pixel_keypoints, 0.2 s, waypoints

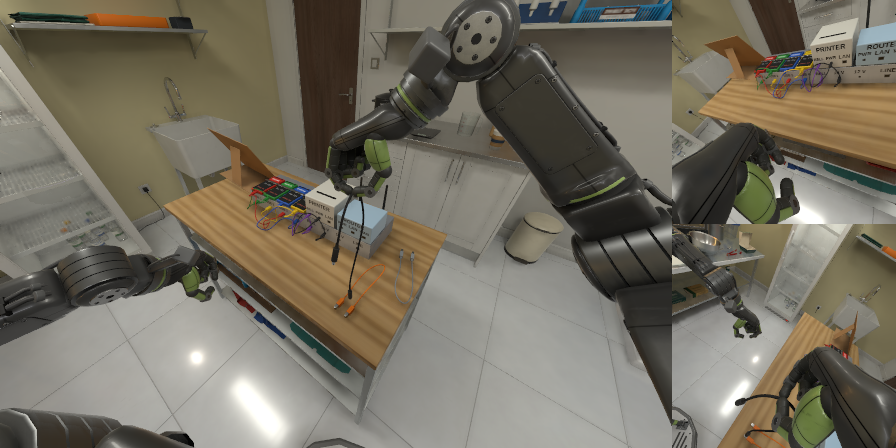R 22 -43 353, -10 86 50, -86 -33 39, 0, tips 18 35 107, 20 49 107, 6 45 64, -10 43 57, -22 42 52. L -276 142 510, 25 73 64, 17 62 -77, 9, tips 18 -30 106, 18 -64 108, 6 -43 74, -10 -40 66, -22 -40 59. Base. Head 16 39. Camera 628, 0 -78 -63

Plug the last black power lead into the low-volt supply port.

R525332500519461497506454502t500505498i501494496m500500500r500500499l500500500 L342541500377598505380586495t500500500i500500500m500500500r500500500l500500500 B500500500
